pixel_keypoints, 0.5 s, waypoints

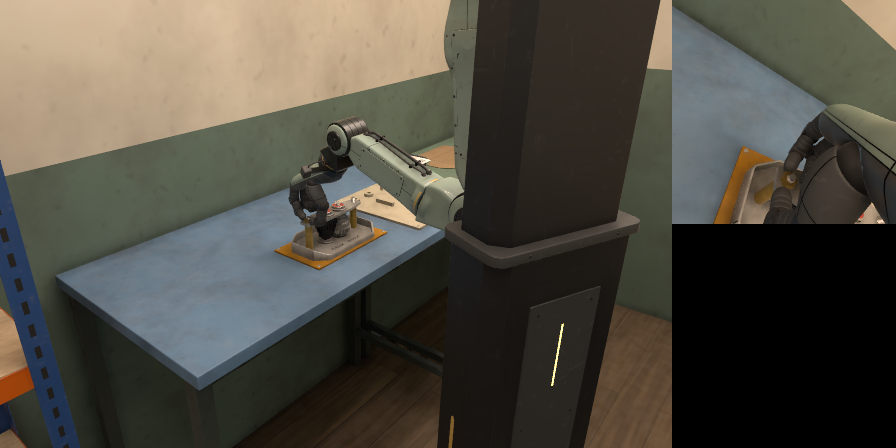R -62 -2 1284, 1 91 41, -59 -32 74, 10, tips 23 37 128, 23 80 131, 8 52 89, -13 49 80. Base. Camera 593, -2 -91 -40

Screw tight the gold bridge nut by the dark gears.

R471423510475496512470492507t499499501i500496499m500500500r500500500 B500500500
